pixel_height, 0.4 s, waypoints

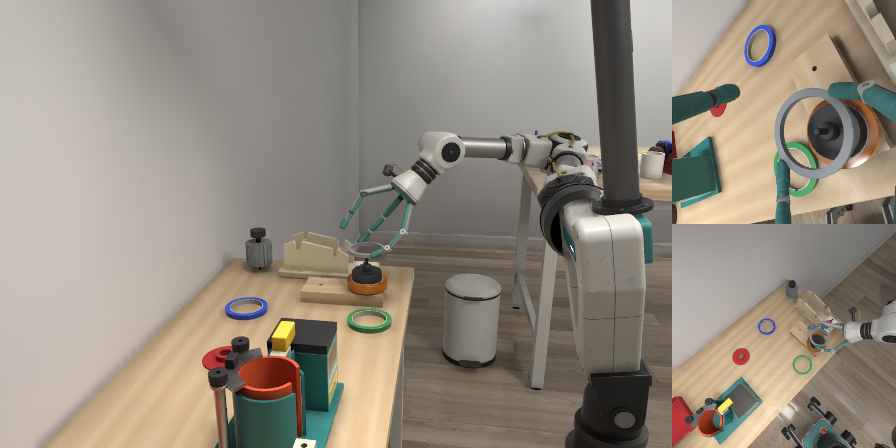R 50 440 1272, -69 69 -19, 67 72 19, 99, tips 0 -55 199, 49 27 200, -50 27 200. Base. Camera 596, 0 30 95, 100 2 0

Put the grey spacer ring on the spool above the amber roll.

R359243144500500499485t500500500i487499500m513498500 B500500500
